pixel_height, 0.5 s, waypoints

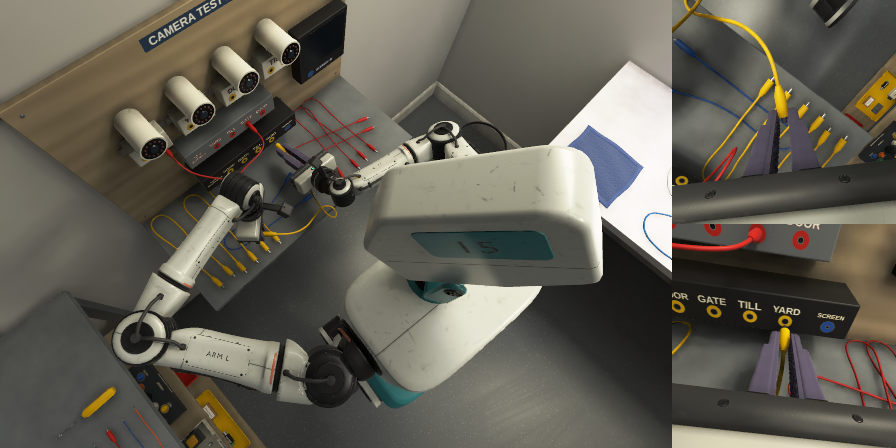R -118 955 579, -66 34 67, 72 1 70, 13. L -159 906 302, 0 100 0, -2 0 -100, 12. Base. Camera 1038, 4 94 34, 100 -4 0

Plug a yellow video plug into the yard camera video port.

R279147083501500499487 L259232133500500500488 B500500500
